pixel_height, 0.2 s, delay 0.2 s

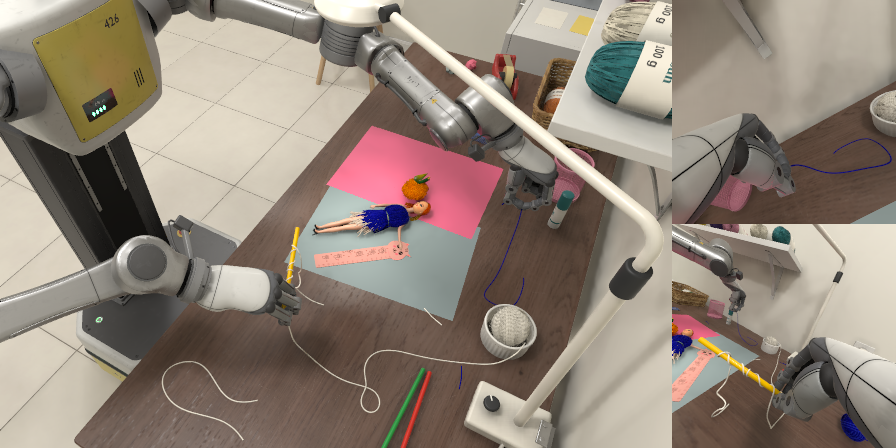R -85 706 437, 37 91 19, 92 -33 -23, 3, tips 17 41 134, 25 60 135, 7 61 135, -11 56 132. L 364 716 664, 4 100 -4, -94 5 34, 0, tips 19 -46 122, 20 -56 122, 7 -48 68, -11 -47 60. Camera 833, 0 76 65, 100 0 0

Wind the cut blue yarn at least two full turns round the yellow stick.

R281303128500500500497t495514495i499492497m499494497 L482218110478497506500t502477487i505521485m500500500r500501500
